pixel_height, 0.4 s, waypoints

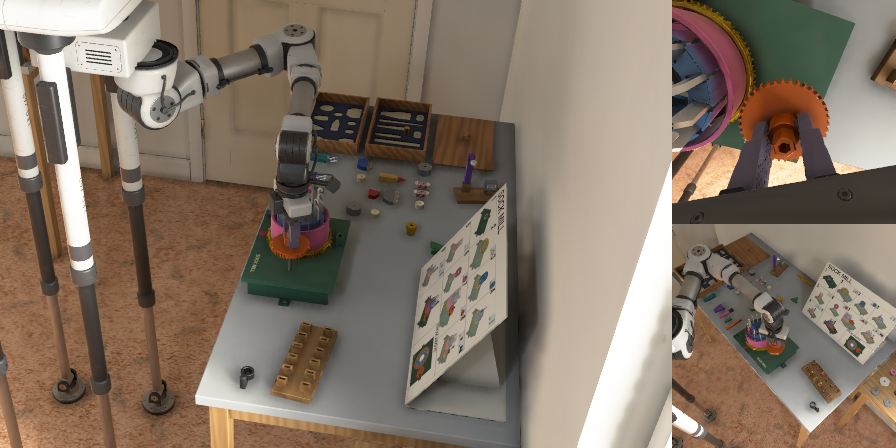R -36 1134 1481, 0 100 0, 36 0 -93, 25. Base. Camera 1272, 3 59 80, 100 -5 0

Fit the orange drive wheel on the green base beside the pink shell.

R291239131499500501475 B500500500
